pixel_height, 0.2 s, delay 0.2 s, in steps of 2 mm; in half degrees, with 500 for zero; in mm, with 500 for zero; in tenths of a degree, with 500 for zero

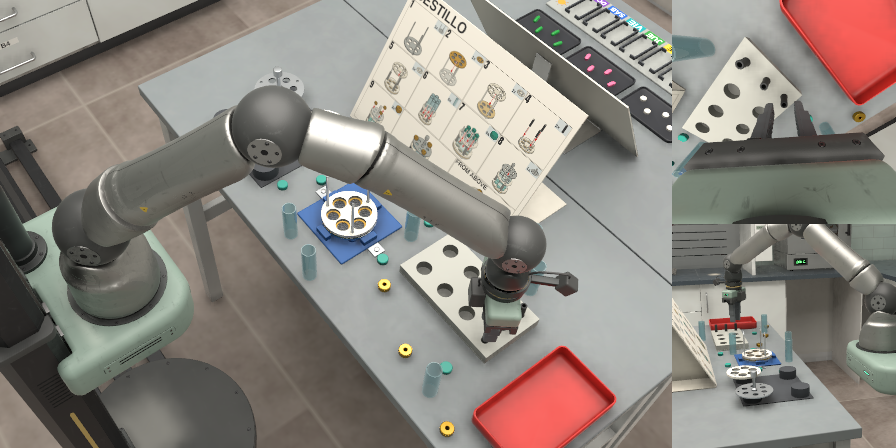R 240 1080 586, 0 100 0, -7 0 -100, 28. Base. Camera 2004, 0 81 59, 100 0 0

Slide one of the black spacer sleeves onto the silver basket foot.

R489326459 B500500500
